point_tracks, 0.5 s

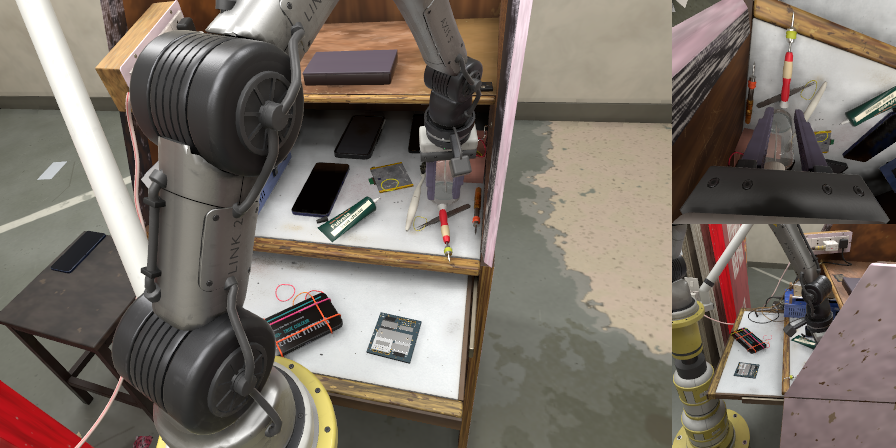R 183 -55 785, 14 57 81, -99 4 14, 30. Camera 598, -12 -74 -66
0: (446.5, 140.2, 0.687)
1: (457.5, 189.7, 0.781)
2: (427.5, 191.3, 0.788)

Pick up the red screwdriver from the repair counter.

0: (446.2, 148.3, 0.700)
1: (457.0, 196.0, 0.794)
2: (427.6, 197.5, 0.801)
